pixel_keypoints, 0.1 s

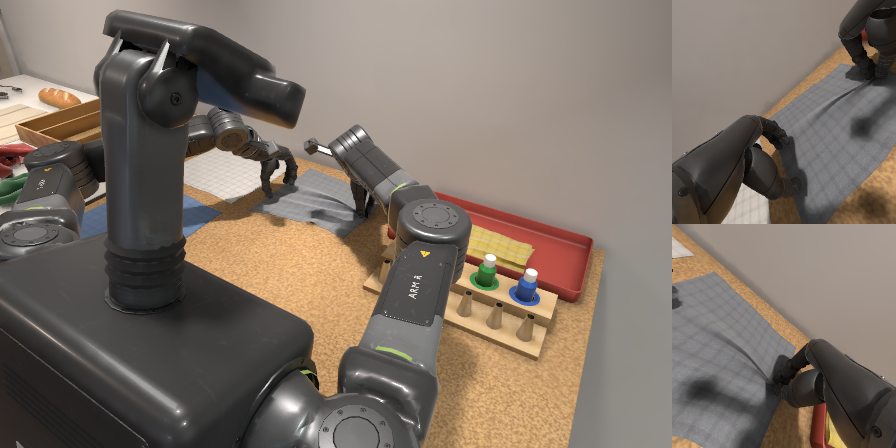R 63 -33 1055, -3 82 57, 48 -49 73, 0, tips 15 37 125, 23 49 125, 7 53 126, -10 43 56, -22 42 51. L -133 -91 1103, 4 77 64, -60 53 -60, 51, tips 15 -11 125, 24 -78 125, 6 -77 125, -10 -40 66, -22 -39 60. Base. Camera 1380, 3 -83 -56

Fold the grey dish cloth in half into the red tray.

R530407501525481501528475501t502519493i499493497m499492496r499500499l501499500 L439374504436450506454431502t499500500i500501500m501500500r500500499l500500499 B500500500
